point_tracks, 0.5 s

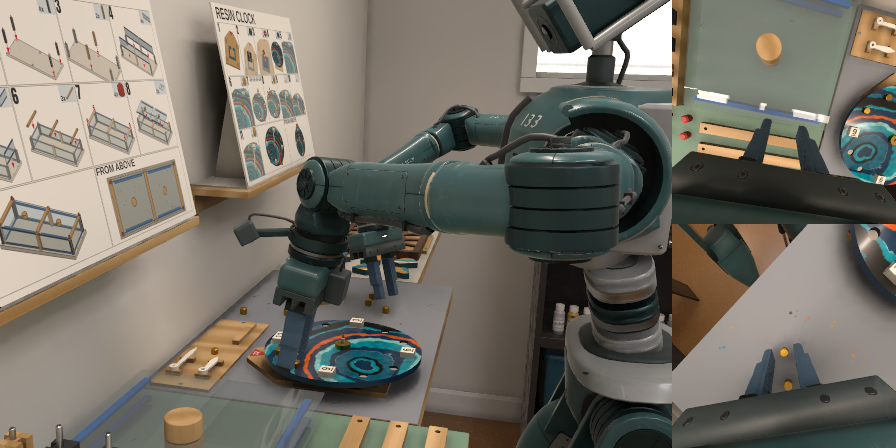R 98 131 1390, 19 98 -1, -72 13 -68, 27. L -51 152 858, -22 94 27, 25 -22 94, 35. Base. Camera 482, 2 -97 -22
0: (373.1, 229.9, 1.391)
1: (393.0, 287.8, 1.406)
2: (376.8, 292.6, 1.374)
10: (313.3, 256.8, 0.826)
11: (299.3, 340.3, 0.884)
12: (285.2, 357.9, 0.832)
base: (0.000, 0.000, 0.000)

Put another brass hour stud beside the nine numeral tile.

0: (371.9, 234.3, 1.393)
1: (392.6, 291.6, 1.410)
2: (377.2, 296.9, 1.376)
10: (313.3, 256.8, 0.825)
11: (299.2, 340.3, 0.884)
12: (285.1, 357.9, 0.832)
